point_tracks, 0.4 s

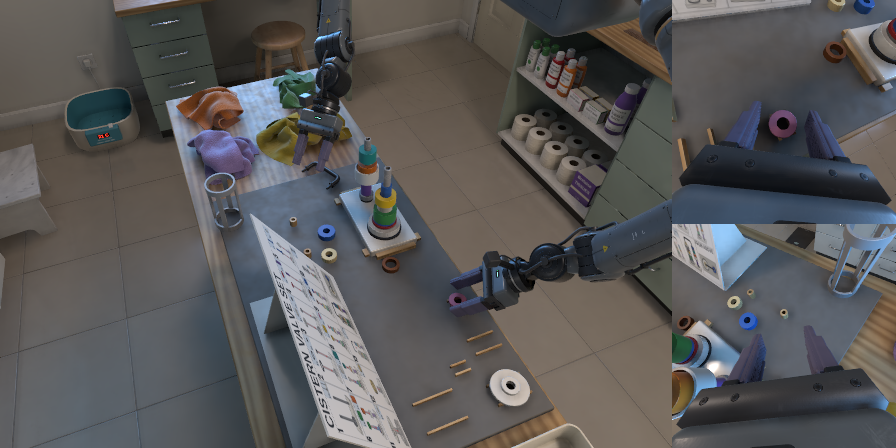R -66 -149 1218, -29 96 5, -91 -29 30, 53. L 258 153 1053, -71 39 59, 17 -72 67, 60. Base. Camera 1697, -2 -68 -73
0: (322.0, 114.5, 1.212)
1: (321.2, 165.9, 1.207)
2: (294.6, 158.2, 1.229)
10: (509.3, 277.4, 0.981)
11: (457.3, 280.6, 1.080)
12: (457.2, 311.8, 1.026)
base: (0.000, 0.000, 0.000)

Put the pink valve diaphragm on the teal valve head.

10: (509.2, 277.6, 0.981)
11: (457.3, 286.3, 1.069)
12: (457.2, 305.6, 1.036)
